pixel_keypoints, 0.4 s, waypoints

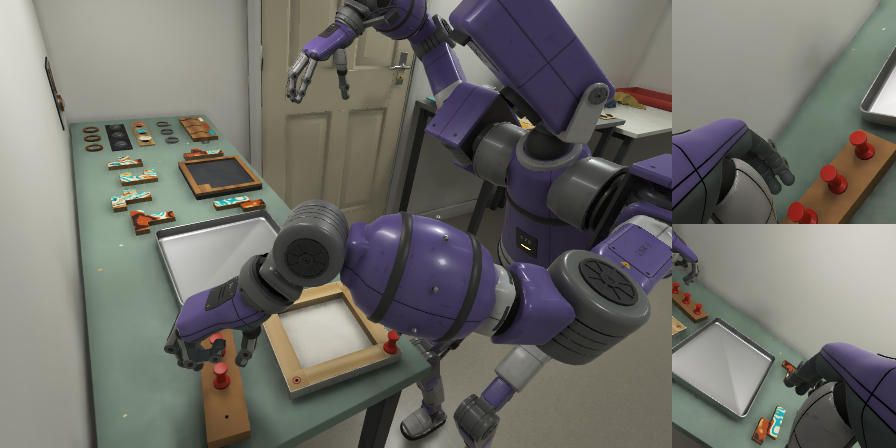R -29 -270 804, -10 84 53, -85 21 -49, 96, tips 15 -12 123, 21 106 124, 4 106 125, -13 107 122. L -147 167 484, -10 84 53, 99 6 10, 37, tips 15 -21 124, 24 -73 125, 6 -73 125, -10 -40 66. Base. Camera 481, 10 -84 -53

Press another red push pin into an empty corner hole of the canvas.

R490213500t500500500 L378618535402719529367717531t500495500i500507500m500507500r500500500 B500500500
